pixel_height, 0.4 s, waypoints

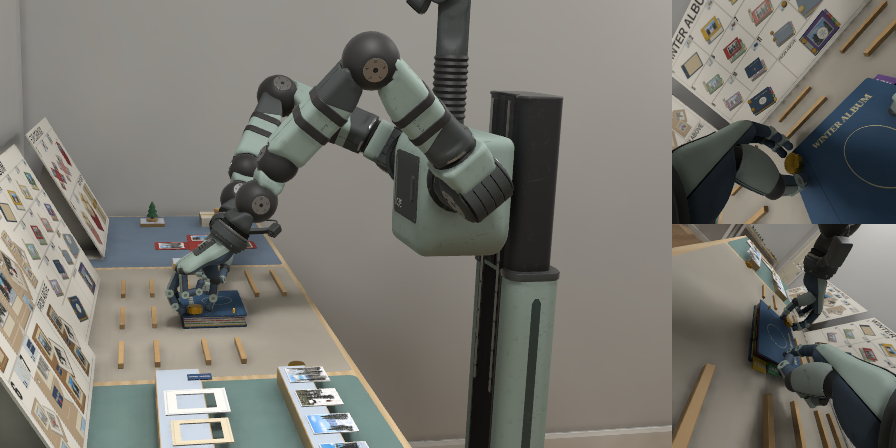R -208 454 1631, -7 97 -22, -29 -23 -93, 0, tips 28 66 79, 24 92 102, 5 34 54, -8 31 49. L -218 433 1458, -1 100 0, 96 1 29, 33, tips 13 -16 104, 20 -62 105, 5 -62 105, -9 -34 55. Base. Camera 469, 1 19 98, 100 -3 0

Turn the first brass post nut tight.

R213293008503500499500t499501500i498489503m500500500r500500500 L193305035500500500492t500495500i500505500m500506500r500500500 B500500500
